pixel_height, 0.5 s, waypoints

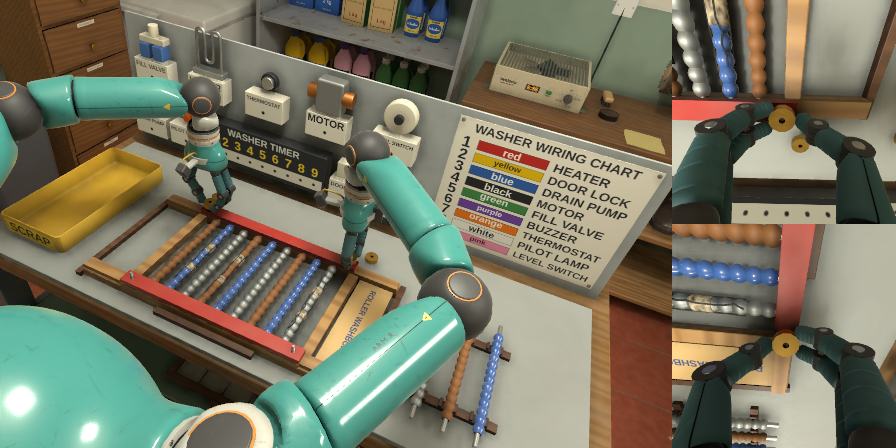R 99 641 681, 0 100 0, 26 0 96, 22, tips 0 -20 145, 12 19 146, -12 19 147. L -200 640 817, 1 100 0, -90 1 43, 22, tips 0 20 145, 12 -19 147, -12 -19 147. Base. Camera 710, 7 64 77, 99 -11 0

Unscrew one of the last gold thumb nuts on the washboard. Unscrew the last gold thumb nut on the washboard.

R349254070500637500509t500496500i500504500m500504500 L209198071501637500510t500505500i500494499m500495500
